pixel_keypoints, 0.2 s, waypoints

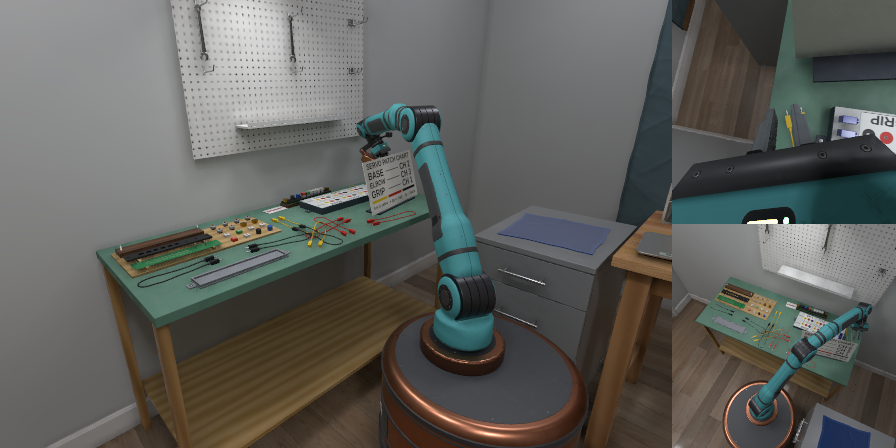R 269 -275 1871, 53 84 2, -45 31 -84, 20. Base. Camera 1252, -2 -94 -34

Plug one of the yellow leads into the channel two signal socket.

R538400517553429516550432517 B500500500
